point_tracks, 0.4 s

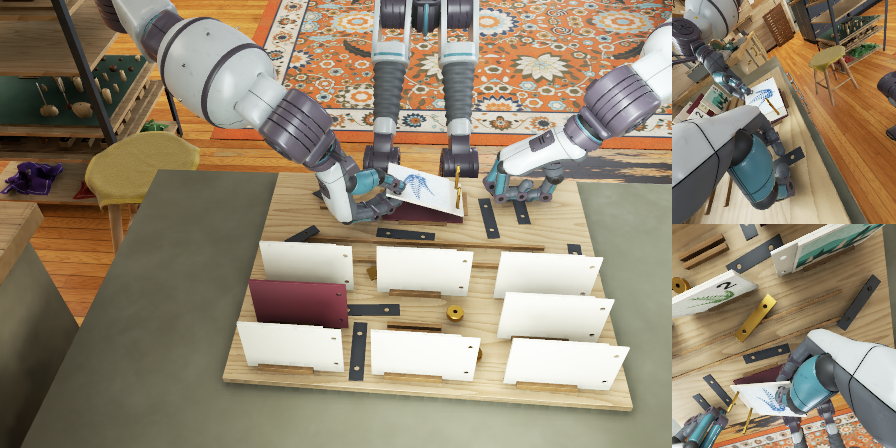R 98 -54 1055, 82 -8 57, -31 77 56, 4, tips 21 45 153, 30 70 154, 6 70 154. L 327 -40 1102, 5 71 70, 100 -3 -4, 5, tips 24 -39 133, 27 -75 135, 8 -54 93. Base. Camera 772, -5 -71 -70
0: (334.9, 195.4, 0.987)
1: (394.6, 186.4, 1.049)
2: (389.6, 197.4, 1.062)
3: (0.021, 0.045, 0.153)
4: (0.030, 0.070, 0.154)
5: (0.006, 0.070, 0.154)
10: (528.4, 147.7, 1.017)
11: (524.1, 200.7, 1.101)
12: (509.8, 201.1, 1.102)
13: (0.024, -0.039, 0.133)
14: (0.027, -0.075, 0.135)
15: (0.008, -0.054, 0.093)
base: (0.000, 0.000, 0.000)

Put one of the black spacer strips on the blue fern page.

0: (339.8, 187.1, 0.983)
1: (396.4, 187.7, 1.054)
2: (386.6, 204.3, 1.068)
3: (0.021, 0.040, 0.153)
4: (0.030, 0.077, 0.154)
5: (0.006, 0.076, 0.154)
10: (528.9, 143.7, 1.012)
11: (523.1, 197.2, 1.095)
12: (511.8, 197.6, 1.096)
13: (0.025, -0.045, 0.131)
14: (0.028, -0.068, 0.133)
15: (0.008, -0.053, 0.089)
